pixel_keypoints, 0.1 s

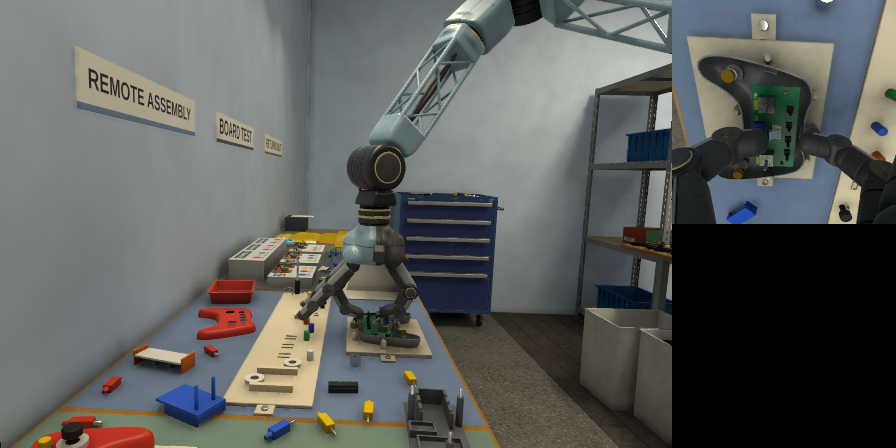R 66 174 824, -2 99 12, -100 -2 4, 29, tips 0 -27 158, 30 124 157, 0 25 160, -30 124 157. Camera 1103, 3 -99 -11

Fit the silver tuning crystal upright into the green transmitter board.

R535544501547638501518637501t500499501i500500500m500499500r500500500
